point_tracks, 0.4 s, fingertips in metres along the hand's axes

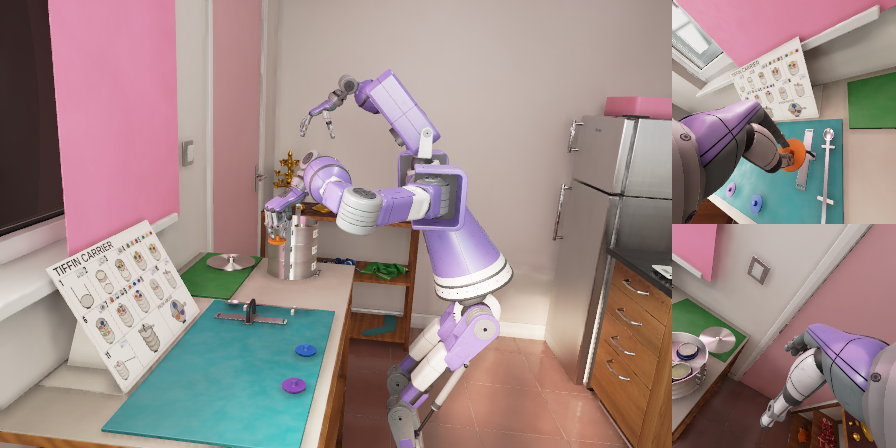R -71 -347 1942, -6 97 25, -99 -8 9, 96, tips 15 -12 123, 21 106 124, 4 106 125, -13 107 122. L -164 30 1403, -6 97 24, 86 -7 50, 2, tips 15 -35 124, 16 -58 126, 7 -45 64, -10 -42 56. Base. Camera 623, 6 -97 -24
0: (318.2, 102.0, 1.912)
1: (331.5, 134.7, 1.937)
2: (301.9, 132.7, 1.947)
3 thumb: (0.015, -0.012, 0.123)
4 index: (0.021, 0.106, 0.124)
5 middle: (0.004, 0.106, 0.125)
6 ring: (-0.013, 0.107, 0.122)
10: (278.0, 191.6, 1.374)
11: (280.2, 233.2, 1.409)
12: (273.1, 233.9, 1.398)
13 thumb: (0.015, -0.035, 0.124)
14 index: (0.016, -0.058, 0.126)
15 middle: (0.007, -0.045, 0.064)
16 ring: (-0.010, -0.042, 0.056)
base: (0.000, 0.000, 0.000)

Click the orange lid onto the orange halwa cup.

0: (318.3, 101.9, 1.912)
1: (331.5, 134.6, 1.937)
2: (302.0, 132.6, 1.947)
10: (288.0, 177.2, 1.460)
11: (290.0, 216.9, 1.493)
12: (283.3, 217.0, 1.487)
13 thumb: (0.016, -0.046, 0.121)
14 index: (0.018, -0.046, 0.121)
